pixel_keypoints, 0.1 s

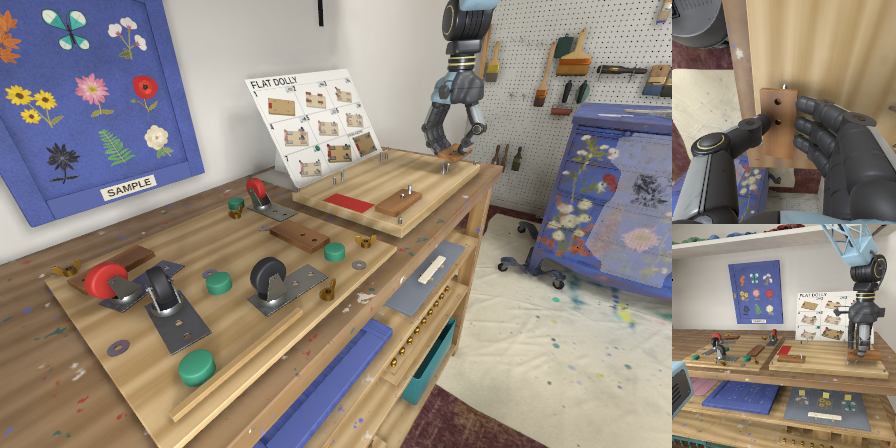R 302 -205 820, 5 89 46, -75 -27 60, 30, tips 0 -29 175, 30 23 177, 0 24 178, -30 25 177. Base. Camera 321, -4 -87 -48

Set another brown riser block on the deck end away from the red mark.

R617309504619383506606382496t500522492i500490497m500491497r500491497
